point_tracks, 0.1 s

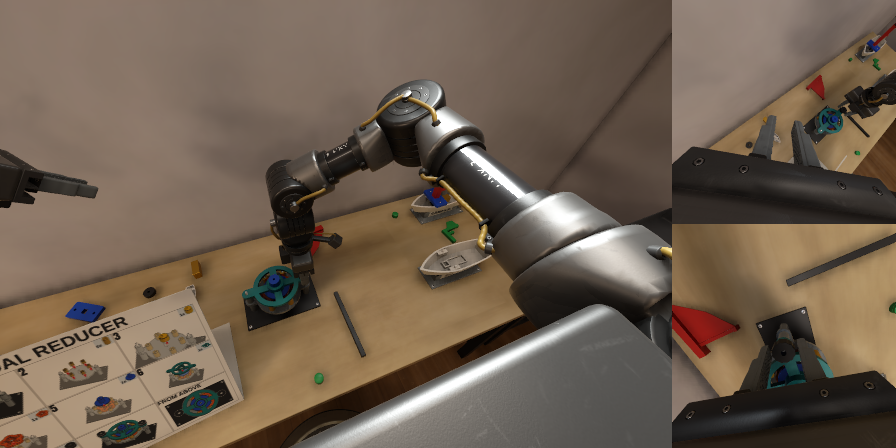R -85 126 691, 0 66 75, 25 73 -64, 37. L -432 -61 452, 31 9 94, 87 37 -33, 23. Base. Camera 712, 0 -66 -75
0: (297.6, 243.8, 0.601)
1: (300.4, 262.6, 0.709)
2: (304.3, 281.1, 0.673)
10: (-34.1, 165.9, 0.339)
11: (87.8, 191.1, 0.445)
12: (73.7, 182.9, 0.459)
base: (0.000, 0.000, 0.000)

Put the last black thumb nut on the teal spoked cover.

0: (298.4, 237.4, 0.583)
1: (300.0, 256.4, 0.693)
2: (304.0, 275.4, 0.658)
10: (-47.0, 162.9, 0.347)
11: (78.1, 195.0, 0.449)
12: (57.8, 180.2, 0.471)
